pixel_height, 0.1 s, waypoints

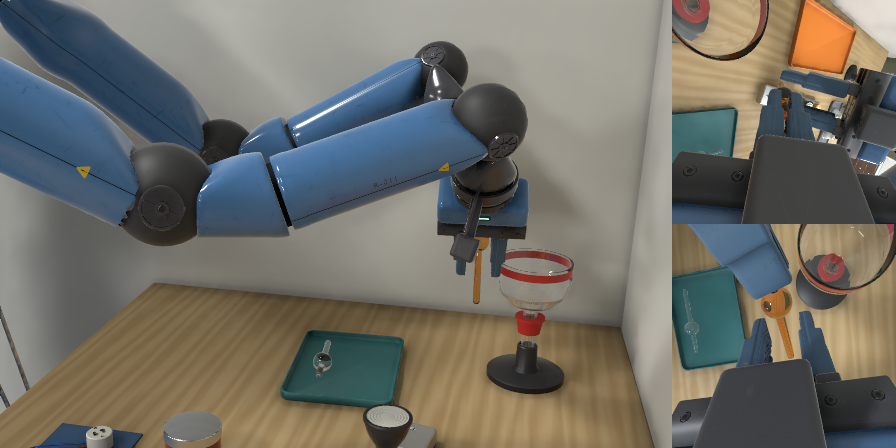R 174 328 930, 10 83 54, 99 -2 -16, 29. L 178 289 977, 17 72 -68, -9 -67 -74, 7. Camera 512, 1 29 96, 100 -2 0

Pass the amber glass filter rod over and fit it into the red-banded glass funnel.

R477261182499500500505 L477216224501501500493
